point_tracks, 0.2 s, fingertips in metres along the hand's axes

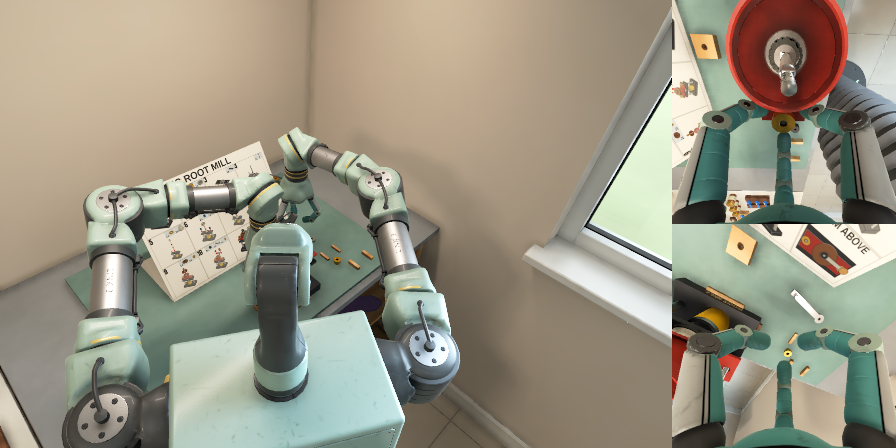R -111 -12 1240, -6 74 67, 69 -45 57, 34, tips 0 -25 133, 21 12 133, -22 13 133. L -171 113 1087, -6 75 66, 98 19 -12, 41, tips 0 28 147, 25 -14 147, -25 -14 147. Base. Camera 986, 6 -74 -67
0: (295.3, 184.2, 1.159)
1: (288.0, 223.0, 1.224)
2: (302.2, 214.3, 1.255)
3 thumb: (0.000, -0.025, 0.133)
4 index: (0.021, 0.012, 0.133)
5 middle: (-0.022, 0.013, 0.133)
10: (263.0, 233.4, 1.007)
11: (277.2, 271.6, 1.083)
12: (253.3, 266.7, 1.090)
13 thumb: (0.000, 0.028, 0.147)
14 index: (0.025, -0.014, 0.147)
15 middle: (-0.025, -0.014, 0.147)
base: (0.000, 0.000, 0.000)

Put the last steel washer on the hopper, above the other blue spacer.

0: (295.1, 184.2, 1.159)
1: (287.9, 223.0, 1.224)
2: (302.2, 214.3, 1.255)
4 index: (0.022, 0.013, 0.133)
5 middle: (-0.022, 0.012, 0.133)
10: (260.7, 227.4, 0.997)
11: (275.2, 266.4, 1.073)
12: (251.0, 261.4, 1.080)
